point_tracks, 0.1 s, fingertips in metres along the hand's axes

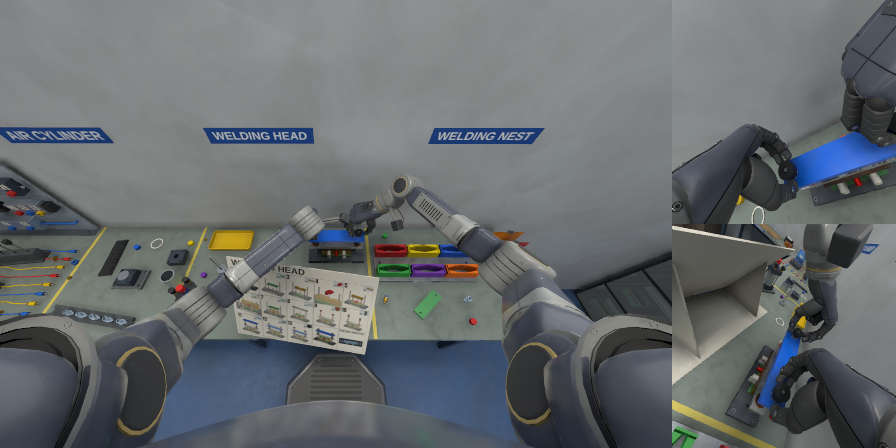R 82 28 776, 1 58 82, -100 -4 4, 29, tips 15 25 124, 24 68 125, 6 69 125, -10 41 66, -22 39 59. L -76 27 777, 0 58 81, 18 80 -57, 29, tips 15 -25 124, 23 -69 125, 6 -69 125, -10 -40 66, -22 -39 59. Base. Head 0 54. Camera 820, 0 -58 -82
0: (361.6, 209.4, 0.678)
1: (365.8, 231.5, 0.775)
2: (351.6, 230.9, 0.777)
3 thumb: (0.015, 0.025, 0.124)
4 index: (0.024, 0.068, 0.125)
5 middle: (0.006, 0.069, 0.125)
6 ring: (-0.010, 0.041, 0.066)
7 little: (-0.022, 0.039, 0.059)
10: (309.9, 208.8, 0.679)
11: (313.9, 236.7, 0.763)
12: (312.1, 225.0, 0.791)
13 thumb: (0.015, -0.025, 0.124)
14 index: (0.023, -0.069, 0.125)
15 middle: (0.006, -0.069, 0.125)
16 ring: (-0.010, -0.040, 0.066)
17 little: (-0.022, -0.039, 0.059)
base: (0.000, 0.000, 0.000)
head: (0.000, 0.949)

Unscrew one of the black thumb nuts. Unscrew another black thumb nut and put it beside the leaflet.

0: (361.7, 209.6, 0.676)
1: (365.0, 234.0, 0.768)
2: (352.0, 228.8, 0.780)
5 middle: (0.006, 0.068, 0.125)
6 ring: (-0.010, 0.041, 0.065)
7 little: (-0.021, 0.039, 0.059)
10: (310.1, 209.0, 0.677)
11: (311.1, 236.8, 0.761)
12: (315.1, 225.2, 0.788)
13 thumb: (0.015, -0.024, 0.124)
17 little: (-0.021, -0.039, 0.059)
